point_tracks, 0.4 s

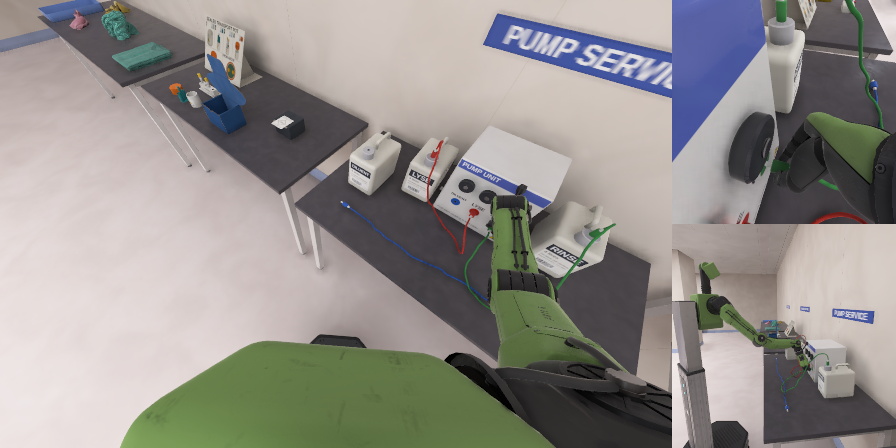R 561 16 801, 5 -3 100, 69 73 -1, 5, tips 13 32 124, 16 60 126, 6 45 63, -10 43 56. Base. Head 4 58. Camera 778, 0 -53 -85
0: (517.5, 229.2, 0.681)
1: (489.4, 224.8, 0.801)
2: (494.3, 230.0, 0.801)
3: (0.013, 0.032, 0.124)
4: (0.016, 0.060, 0.126)
5: (0.006, 0.045, 0.063)
6: (-0.010, 0.043, 0.056)
base: (0.000, 0.000, 0.000)
head: (0.071, 1.011)

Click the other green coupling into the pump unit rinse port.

0: (517.7, 228.8, 0.682)
1: (490.5, 224.2, 0.802)
2: (494.3, 228.3, 0.802)
3: (0.022, 0.051, 0.118)
4: (0.019, 0.042, 0.119)
